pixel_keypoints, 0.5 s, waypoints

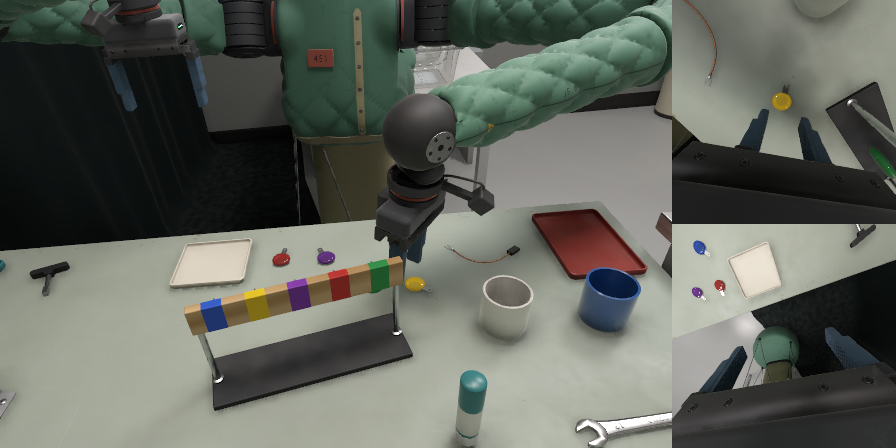R -272 -197 724, 9 81 57, -99 2 12, 110. L 101 58 657, 2 79 61, -58 51 -64, 42. Camera 475, -9 -82 -57

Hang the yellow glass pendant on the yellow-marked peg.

R305194500369311500292317500 L585484524566598525587562520
